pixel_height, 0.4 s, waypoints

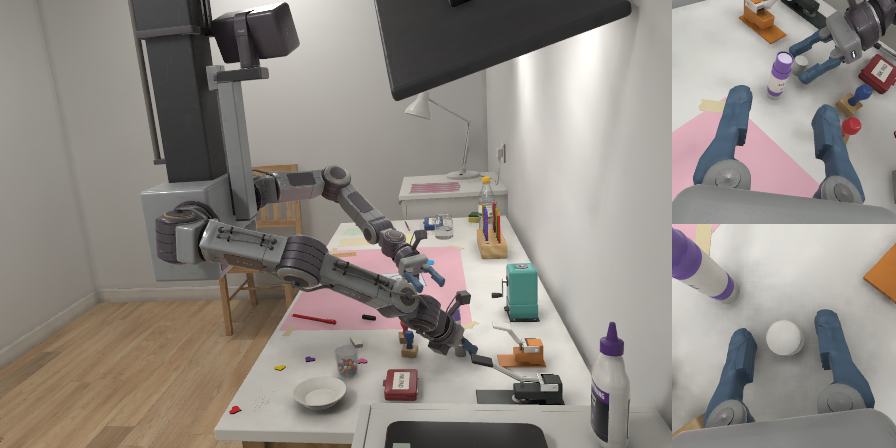R 226 590 1140, 50 71 50, 72 0 -70, 48. L 190 500 1308, 40 38 -84, -90 0 -43, 50. Base. Camera 612, -2 24 97, 100 9 0

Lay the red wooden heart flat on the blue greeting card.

R442309130 L428283113 B500500500
